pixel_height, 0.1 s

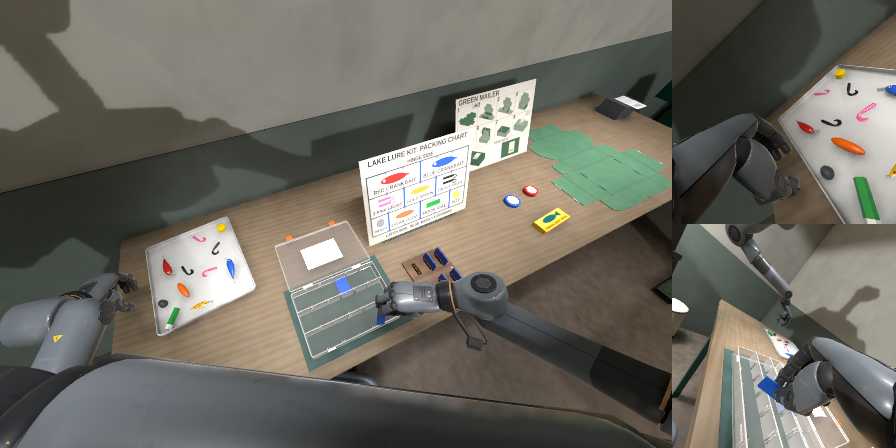R 121 606 174, -41 91 5, -90 -41 12, 0, tips 17 40 123, 24 54 124, 6 53 124, -14 43 56. L -545 631 218, -2 100 4, 40 4 -91, 34, tips 17 -21 123, 26 -72 124, 6 -72 124, -13 -40 66. Base. Head 6 54. Camera 729, 0 81 58, 100 0 0

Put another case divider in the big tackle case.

R367307124499473483500t502511496i499493497m500493496r500500500 L129296098500500500501t500500500i500500500m500500500r500500500 B500500500
